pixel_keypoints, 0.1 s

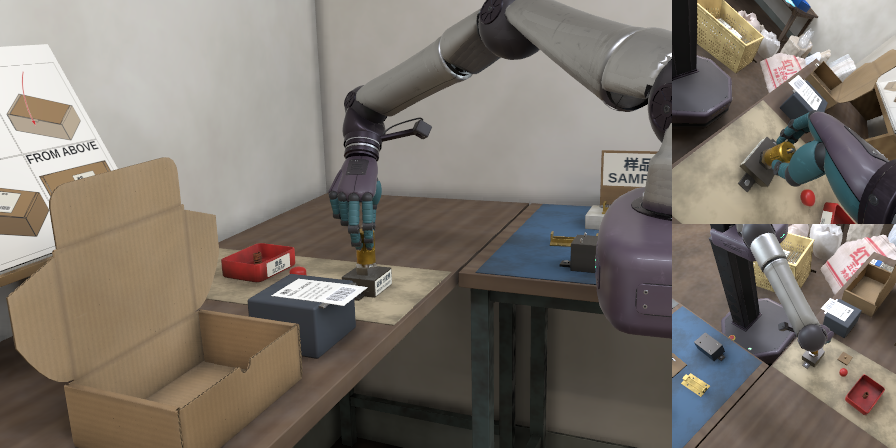R 52 25 1251, 6 97 25, -25 26 -93, 24, tips 15 28 124, 23 66 125, 5 68 125, -10 43 56, -22 42 51. Base. Camera 431, -6 -97 -25

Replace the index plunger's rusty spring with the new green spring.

R525415499531517493527524505t501527491i498489496m500487495r500500500l501499501 B500500500
